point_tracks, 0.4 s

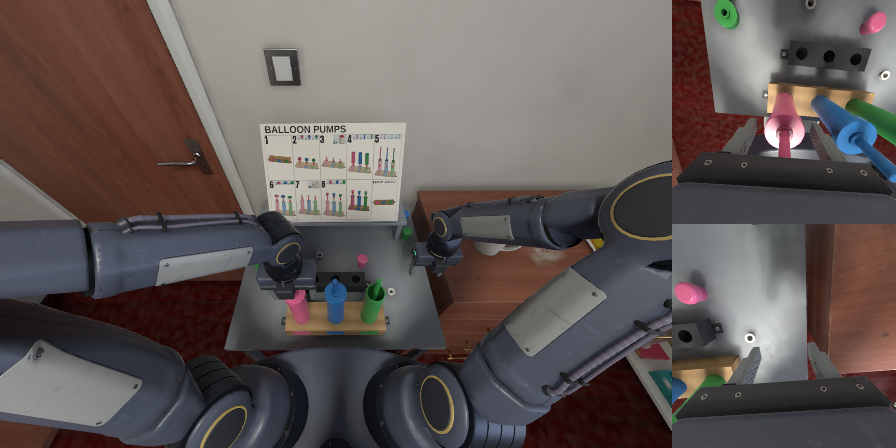R 258 138 689, 0 63 78, 100 -1 0, 67. L -98 163 557, 0 63 78, 100 -1 1, 76. Base. Camera 744, 0 -63 -78
0: (438.0, 248.0, 0.596)
1: (409.2, 270.7, 0.689)
2: (439.3, 270.4, 0.689)
10: (284.9, 268.1, 0.464)
11: (313.8, 292.6, 0.558)
12: (272.6, 293.1, 0.557)
base: (0.000, 0.000, 0.000)

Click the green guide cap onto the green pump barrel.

10: (279.5, 254.7, 0.429)
11: (311.3, 283.3, 0.523)
12: (267.3, 283.7, 0.522)
